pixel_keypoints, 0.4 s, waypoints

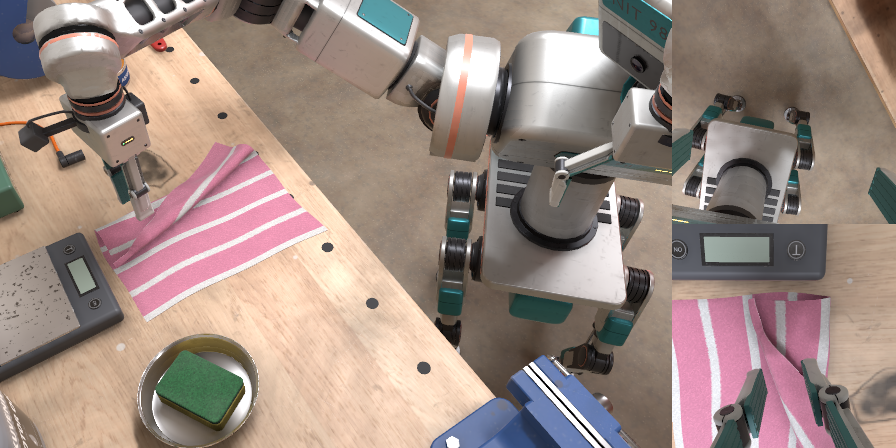R -296 -36 890, -2 63 78, -71 -55 43, 34. L 361 -19 786, 0 55 83, -98 -17 12, 144. Camera 765, 1 -62 -78

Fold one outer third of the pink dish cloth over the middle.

R331282586361383582332364574 L817386500712462500842492500
